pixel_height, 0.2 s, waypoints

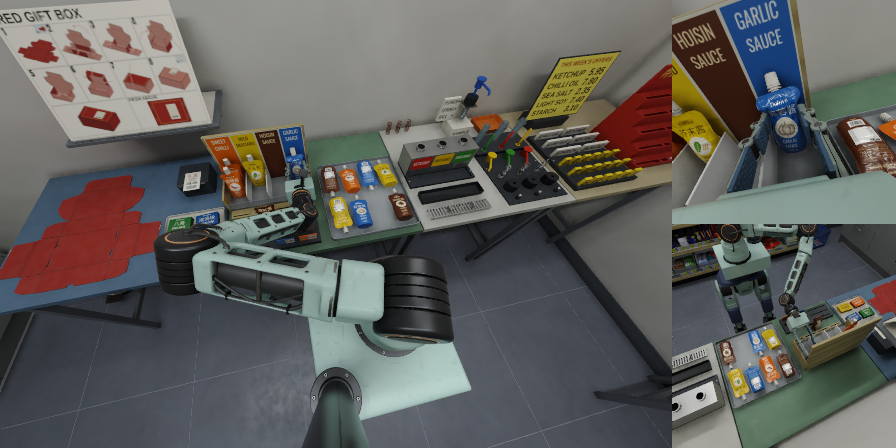R -153 646 630, -20 23 95, 98 0 21, 46. Base. Camera 757, 0 87 50, 100 0 0

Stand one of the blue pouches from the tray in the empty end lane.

R296166114500500500499 B500500500
